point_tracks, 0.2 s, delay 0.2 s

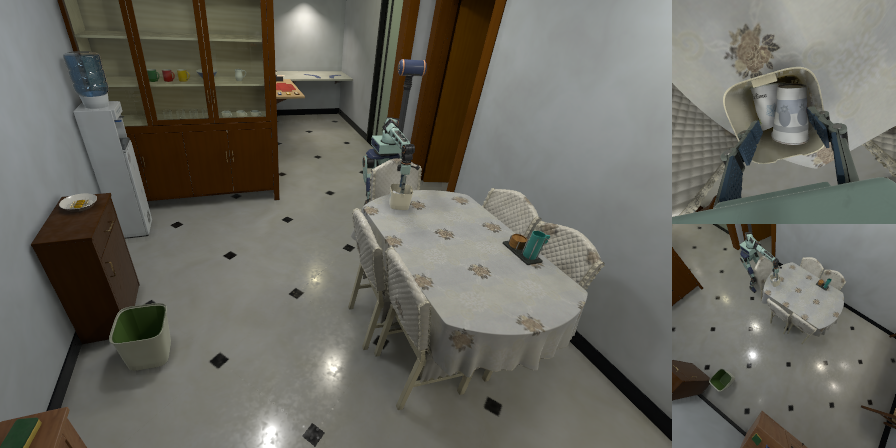R 454 -249 2452, -5 84 55, -8 54 -84, 80. Base. Camera 2031, 6 -83 -55
0: (403.5, 171.0, 2.386)
1: (400.4, 183.6, 2.494)
2: (401.4, 190.3, 2.410)
base: (0.000, 0.000, 0.000)

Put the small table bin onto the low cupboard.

0: (399.7, 161.6, 2.407)
1: (401.2, 176.3, 2.489)
2: (401.8, 179.4, 2.442)
